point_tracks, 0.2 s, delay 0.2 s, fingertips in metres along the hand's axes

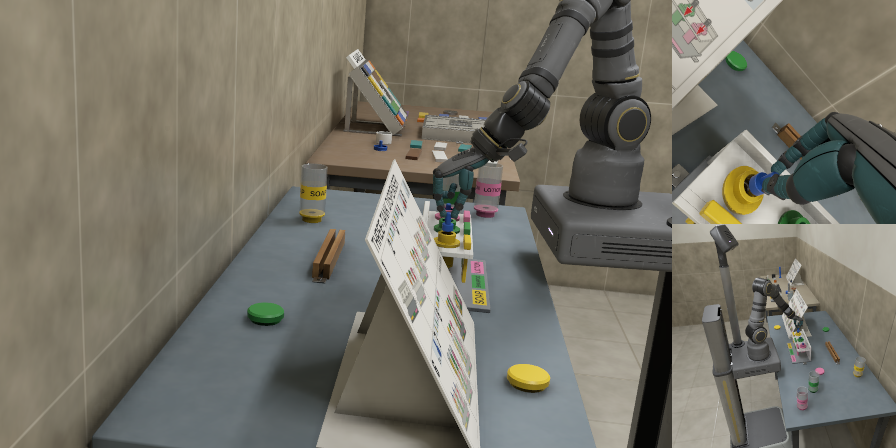R 194 -22 1422, -6 96 29, -99 -9 11, 0, tips 13 31 105, 13 49 106, 6 37 57. Base. Camera 539, 6 -96 -29
0: (455.5, 141.4, 1.387)
1: (454.3, 210.9, 1.420)
2: (442.6, 209.8, 1.423)
3 thumb: (0.013, 0.031, 0.105)
4 index: (0.013, 0.049, 0.106)
5 middle: (0.006, 0.037, 0.057)
base: (0.000, 0.000, 0.000)

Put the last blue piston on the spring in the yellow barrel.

0: (455.2, 143.0, 1.387)
1: (454.0, 212.5, 1.420)
2: (442.3, 211.4, 1.422)
3 thumb: (0.014, 0.039, 0.103)
4 index: (0.014, 0.042, 0.104)
5 middle: (0.006, 0.037, 0.058)
